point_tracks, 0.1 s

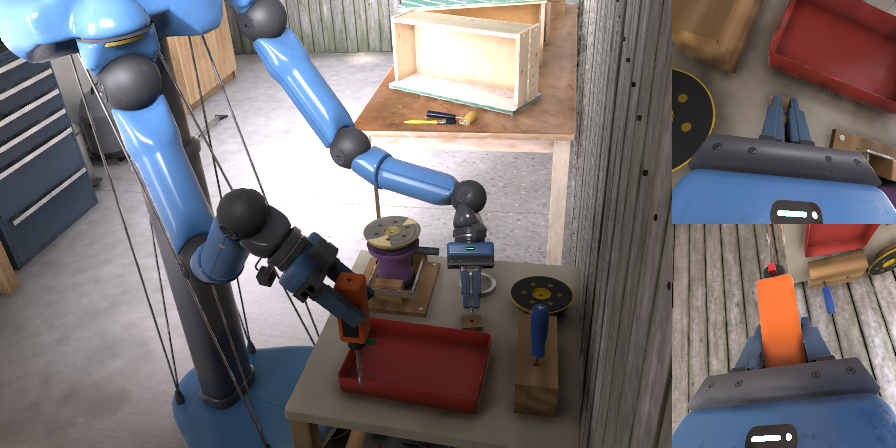R 35 123 1005, 77 62 14, 28 -53 80, 46. L 279 161 1365, -2 97 -22, -98 2 17, 10. Base. Camera 1720, -11 -85 -51
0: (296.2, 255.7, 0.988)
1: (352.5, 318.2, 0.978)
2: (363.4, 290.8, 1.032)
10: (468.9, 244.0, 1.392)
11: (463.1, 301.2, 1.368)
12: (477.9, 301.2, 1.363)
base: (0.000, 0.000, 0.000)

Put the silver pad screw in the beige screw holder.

0: (295.8, 255.1, 0.988)
1: (353.0, 315.5, 0.982)
2: (362.3, 292.2, 1.028)
10: (469.4, 250.6, 1.387)
11: (466.0, 308.2, 1.361)
12: (476.2, 308.2, 1.358)
